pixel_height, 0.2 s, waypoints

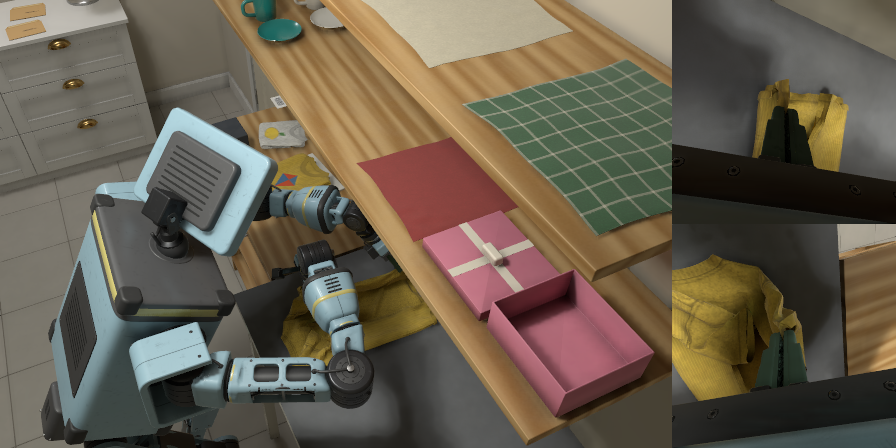R -102 1310 1077, -14 94 32, -39 -35 85, 2. L 145 1370 1200, 53 83 -17, 30 -37 -88, 2. Base. Camera 1449, -2 71 71, 100 2 0

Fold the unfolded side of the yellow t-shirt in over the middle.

R310293136501496499498 L399268077502499501498 B500500500
